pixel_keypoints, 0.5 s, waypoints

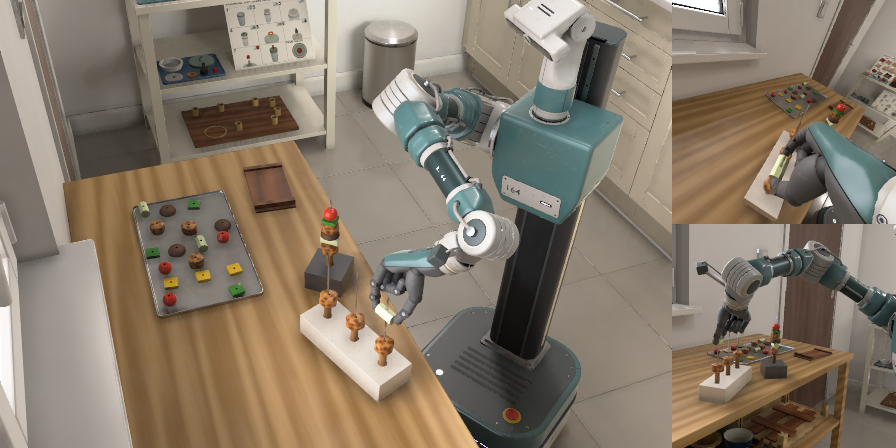R 87 142 1224, -30 88 38, -73 -47 50, 18, tips 15 24 124, 15 70 125, 6 44 66, -10 42 58, -22 41 53. Base. Camera 1820, 2 -78 -63

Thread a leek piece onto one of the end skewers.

R572571530554666532543655525t501506499i501493499m500500500r500499500l501499501 B500500500
